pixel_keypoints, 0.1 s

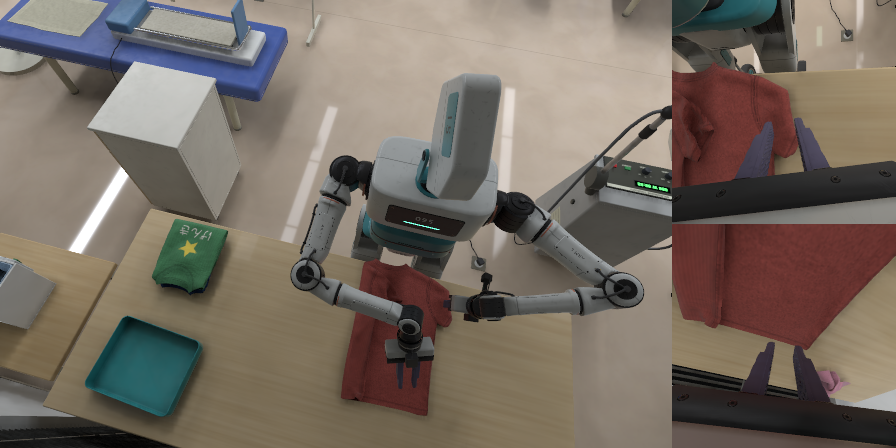R 211 472 1144, 5 85 52, 100 -7 1, 30. L 388 269 1276, -11 18 98, 98 16 8, 34. Base. Camera 2100, 2 -46 -89

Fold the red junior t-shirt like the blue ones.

R583704511572749501588748503 L631619504624620504608617504 B500500500
